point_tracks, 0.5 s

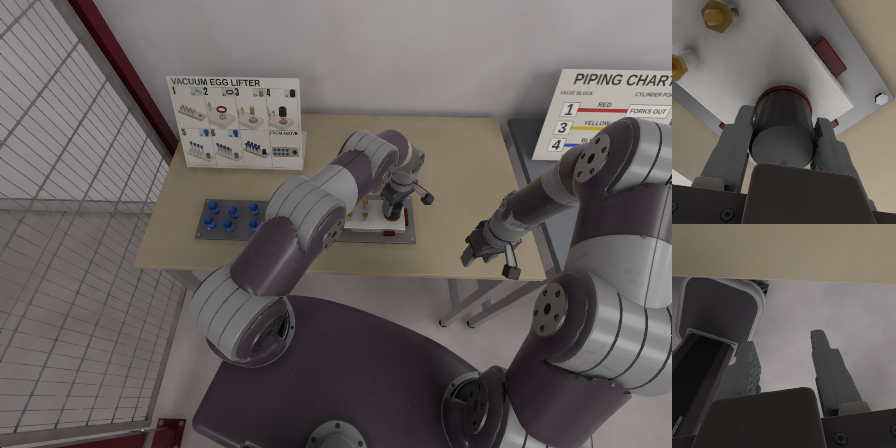R 348 85 779, 0 49 87, 98 -17 9, 44. L 178 -53 971, -1 49 87, 80 -52 30, 48. Base. Camera 893, 0 -49 -87
0: (496.5, 235.1, 0.674)
1: (462.9, 259.6, 0.776)
2: (487.1, 255.0, 0.782)
10: (399.7, 182.6, 0.867)
11: (400.7, 200.6, 0.982)
12: (384.2, 211.6, 0.961)
base: (0.000, 0.000, 0.000)

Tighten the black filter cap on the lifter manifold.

0: (496.7, 235.3, 0.674)
1: (463.0, 259.8, 0.775)
2: (487.2, 255.2, 0.781)
10: (399.8, 183.2, 0.866)
11: (402.1, 210.9, 0.963)
12: (383.3, 203.1, 0.977)
